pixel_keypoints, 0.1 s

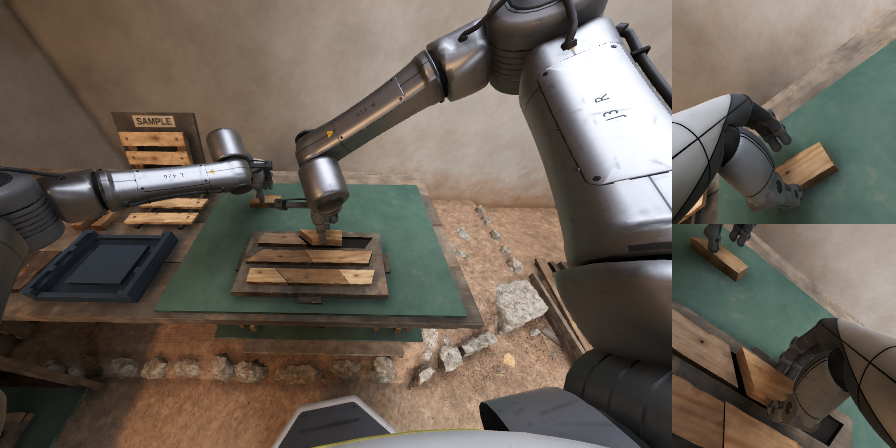R -35 25 613, 0 78 63, 3 -63 78, 34, tips 14 24 134, 25 74 135, 7 75 135, -11 46 60. L -233 -106 745, 0 70 71, -2 71 -70, 51, tips 13 -17 134, 25 -84 135, 7 -84 136, -11 -43 71. Base. Head -9 45. Camera 523, 0 -70 -71

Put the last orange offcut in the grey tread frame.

R483456501485519511485506492t499536487i498481495m499482494r500500500 L420401500426460505431442495t500500500m500500500r500500500 B500500500
